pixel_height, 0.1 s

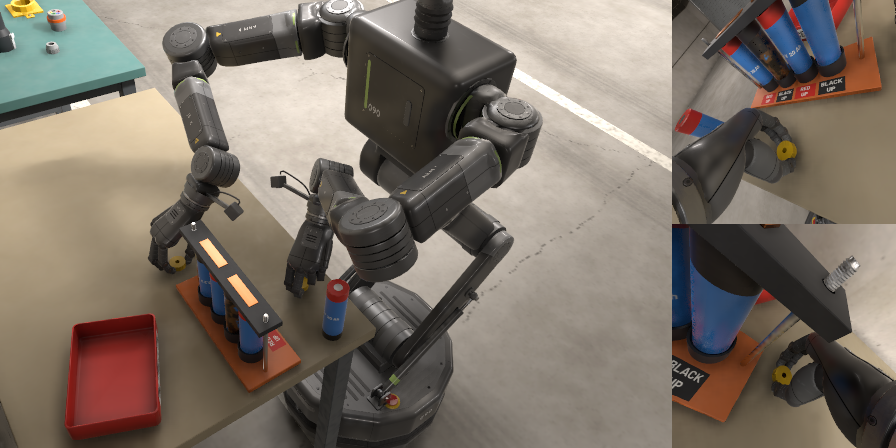R -244 907 796, 0 100 0, -80 0 -60, 23, tips 15 28 124, 23 64 125, 6 67 125, -10 43 55, -22 42 50. L 5 907 764, 0 100 0, 31 0 95, 23, tips 15 -28 124, 23 -65 125, 6 -66 125, -10 -43 56, -22 -42 51. Base. Camera 925, 6 69 72, 100 -9 0

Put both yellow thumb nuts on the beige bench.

R178262019500500500485t500512497i499497499m500491497r500500500l500500500 L299281017500500500485t501481494i499507498m500510496r500500500l500500500 B500500500
